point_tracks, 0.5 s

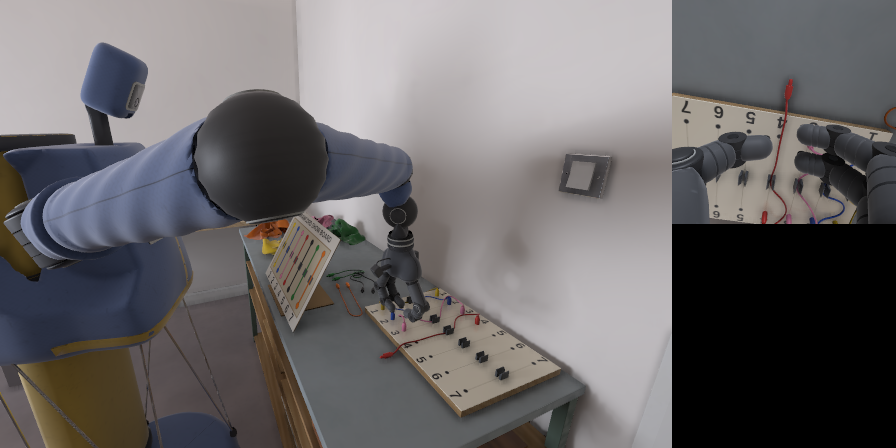R 164 220 786, 8 94 32, -48 -25 84, 22, tips 0 -23 158, 15 22 160, -15 22 160. Base. Camera 566, -1 -96 -29
0: (400.1, 268.1, 0.747)
1: (406.7, 315.5, 0.768)
2: (395.5, 307.3, 0.803)
3: (0.000, -0.023, 0.158)
4: (0.015, 0.022, 0.160)
5: (-0.015, 0.022, 0.160)
base: (0.000, 0.000, 0.000)

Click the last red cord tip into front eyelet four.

0: (392.6, 287.7, 0.755)
1: (395.4, 335.6, 0.772)
2: (386.2, 326.2, 0.809)
4: (0.015, 0.021, 0.160)
